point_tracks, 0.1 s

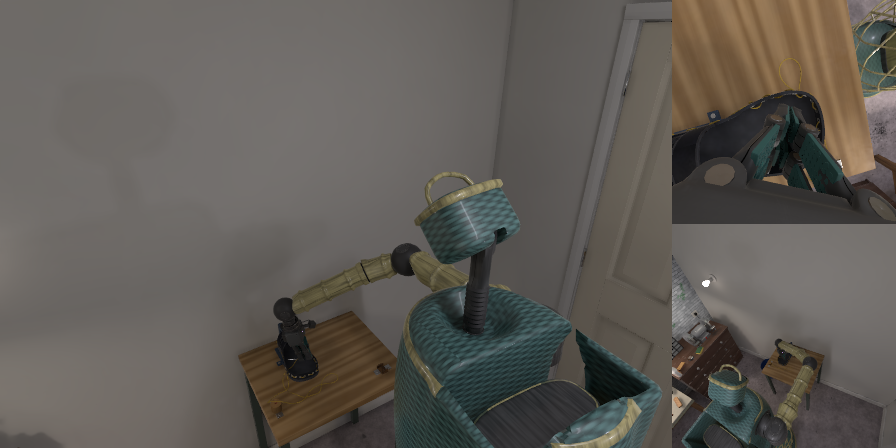R -122 513 1637, 28 86 42, -6 45 -89, 1. Camera 1313, -5 -89 -45
0: (293.8, 331.1, 1.587)
1: (304.1, 352.4, 1.647)
2: (303.4, 356.4, 1.628)

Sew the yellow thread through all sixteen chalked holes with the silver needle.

0: (295.0, 331.7, 1.590)
1: (304.4, 351.9, 1.655)
2: (305.1, 355.5, 1.638)
